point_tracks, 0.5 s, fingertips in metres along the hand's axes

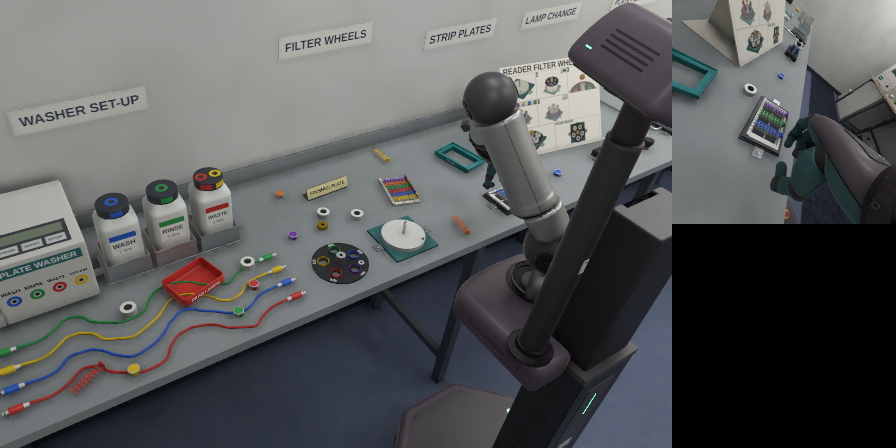R 455 -104 1591, -6 75 65, 90 -24 36, 13, tips 17 27 107, 18 67 108, 6 43 74, -10 40 66, -21 39 59. Base. Camera 1007, 6 -76 -64
0: (507.0, 150.4, 1.513)
1: (491.6, 187.4, 1.585)
2: (500.8, 184.8, 1.597)
3 thumb: (0.017, 0.027, 0.107)
4 index: (0.018, 0.067, 0.108)
5 middle: (0.006, 0.043, 0.074)
6 ring: (-0.010, 0.040, 0.066)
7 little: (-0.021, 0.039, 0.059)
base: (0.000, 0.000, 0.000)

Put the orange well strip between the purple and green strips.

0: (474.6, 172.0, 1.469)
1: (459.9, 209.0, 1.541)
2: (470.3, 206.9, 1.551)
4 index: (0.018, 0.066, 0.108)
5 middle: (0.007, 0.043, 0.074)
